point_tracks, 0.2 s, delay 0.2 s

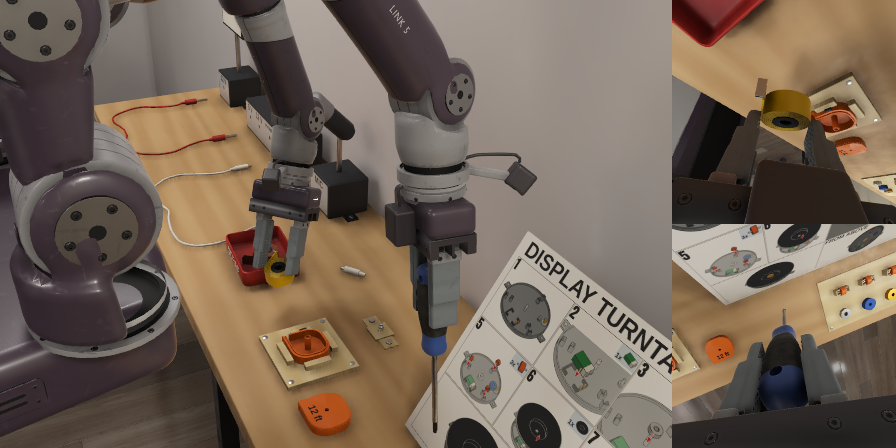R 102 85 766, 6 94 35, 27 32 -91, 33. L -91 60 1124, -15 98 12, 91 19 -38, 44. Base. Camera 1589, 1 -85 -52
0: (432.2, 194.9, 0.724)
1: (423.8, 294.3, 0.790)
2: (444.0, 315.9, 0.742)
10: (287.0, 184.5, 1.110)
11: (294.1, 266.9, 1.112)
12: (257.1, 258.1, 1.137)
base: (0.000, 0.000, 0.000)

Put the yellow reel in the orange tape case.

0: (432.2, 194.6, 0.724)
1: (429.6, 300.2, 0.776)
2: (437.7, 308.9, 0.757)
10: (280.8, 201.2, 1.090)
11: (306.7, 280.9, 1.091)
12: (266.5, 284.0, 1.087)
